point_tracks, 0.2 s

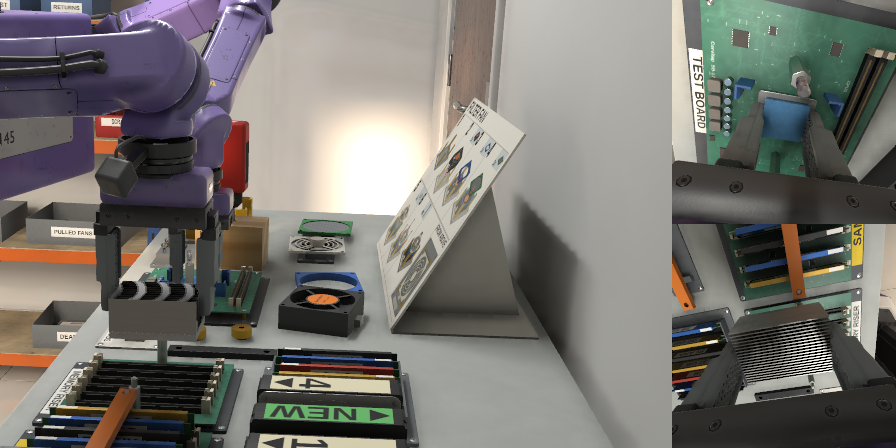R -167 69 849, -4 97 24, -100 -5 1, 79. L -194 72 1253, -4 97 23, 100 4 0, 39. Base. Camera 415, 4 -97 -24
0: (156.8, 170.8, 0.820)
1: (210.1, 298.5, 0.849)
2: (104.8, 293.6, 0.850)
10: (195.6, 190.3, 1.225)
11: (216.5, 275.9, 1.253)
12: (173.8, 274.0, 1.253)
base: (0.000, 0.000, 0.000)

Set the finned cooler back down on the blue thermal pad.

0: (156.8, 169.9, 0.821)
1: (204.9, 297.5, 0.849)
2: (109.9, 293.0, 0.850)
10: (195.6, 191.1, 1.225)
11: (221.9, 276.9, 1.253)
12: (168.5, 274.6, 1.253)
